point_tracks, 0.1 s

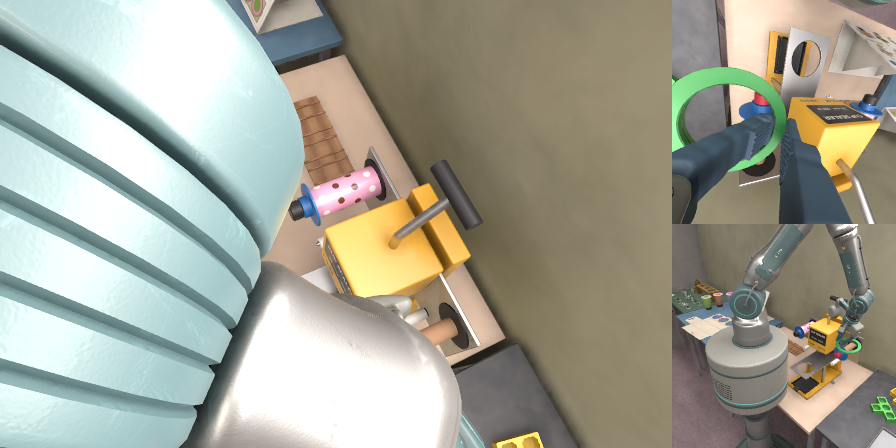R 63 179 628, -6 -4 100, -23 -97 -5, 14. Base. Camera 1763, 7 -37 -93
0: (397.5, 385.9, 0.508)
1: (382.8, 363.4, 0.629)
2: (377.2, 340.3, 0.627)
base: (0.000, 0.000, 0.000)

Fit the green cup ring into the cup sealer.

0: (351.0, 364.4, 0.524)
1: (344.7, 344.2, 0.644)
2: (340.4, 325.5, 0.643)
